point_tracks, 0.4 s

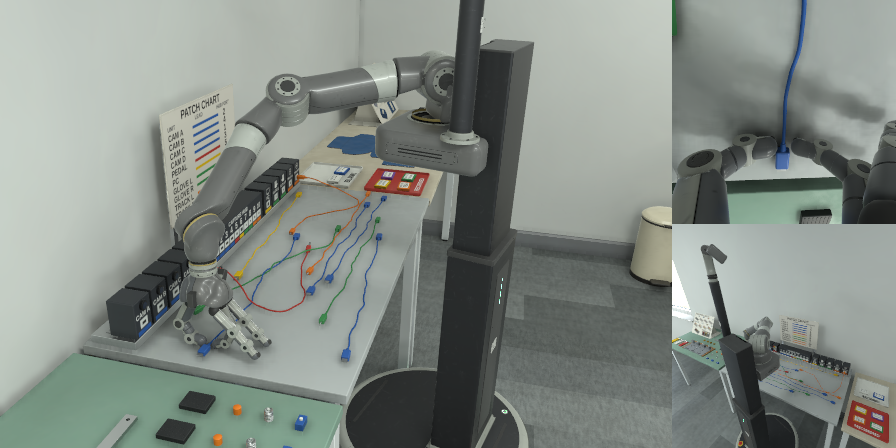R -284 274 1415, 2 96 29, 95 7 -29, 16, tips 0 -20 157, 30 125 157, 0 18 160, -30 125 157. Base. Camera 820, 1 -92 -40
0: (204.6, 295.2, 1.380)
1: (201.6, 343.5, 1.420)
2: (215.8, 345.5, 1.410)
3: (0.000, -0.020, 0.157)
4: (0.030, 0.125, 0.157)
5: (0.000, 0.018, 0.160)
6: (-0.030, 0.125, 0.157)
base: (0.000, 0.000, 0.000)

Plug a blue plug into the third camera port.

0: (204.7, 295.6, 1.381)
1: (203.7, 344.1, 1.419)
2: (214.0, 345.6, 1.411)
3: (0.000, -0.016, 0.158)
5: (0.000, 0.013, 0.160)
